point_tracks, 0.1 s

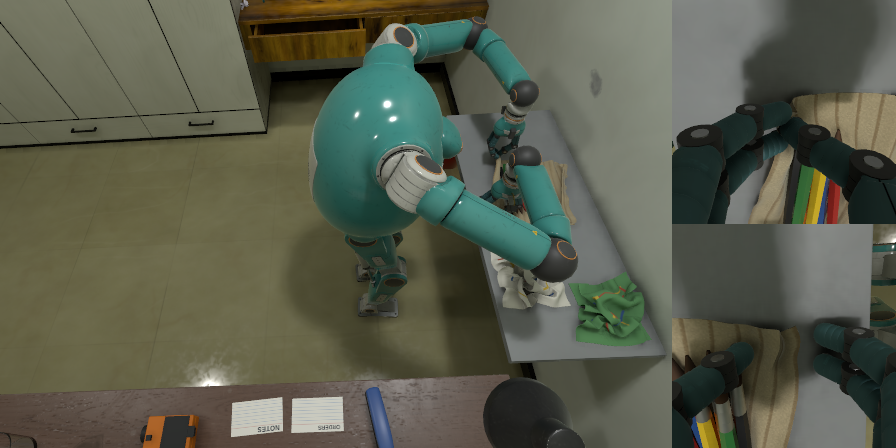R 492 -39 1166, 4 53 84, -100 -4 7, 40, tips 0 -29 145, 12 28 147, -12 28 146. L 535 -236 1249, 5 54 84, 100 4 -8, 0, tips 0 6 145, 12 -3 146, -12 -4 147. Base. Camera 1840, -5 -53 -85
0: (508.5, 186.2, 1.064)
1: (505.0, 210.6, 1.163)
2: (484.9, 209.8, 1.168)
3: (0.000, -0.029, 0.145)
4: (0.012, 0.028, 0.147)
5: (-0.012, 0.028, 0.146)
10: (509.5, 123.9, 1.148)
11: (500.2, 151.6, 1.248)
12: (493.9, 151.4, 1.250)
13: (0.000, 0.006, 0.145)
14: (0.012, -0.003, 0.146)
15: (-0.012, -0.004, 0.147)
base: (0.000, 0.000, 0.000)

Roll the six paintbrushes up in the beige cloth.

0: (508.3, 186.6, 1.065)
1: (504.9, 210.9, 1.165)
2: (484.7, 210.1, 1.169)
3: (0.000, -0.030, 0.145)
10: (509.5, 123.9, 1.148)
11: (500.1, 151.6, 1.248)
12: (493.9, 151.5, 1.250)
13: (0.000, -0.011, 0.136)
14: (0.012, 0.008, 0.140)
15: (-0.012, 0.011, 0.140)
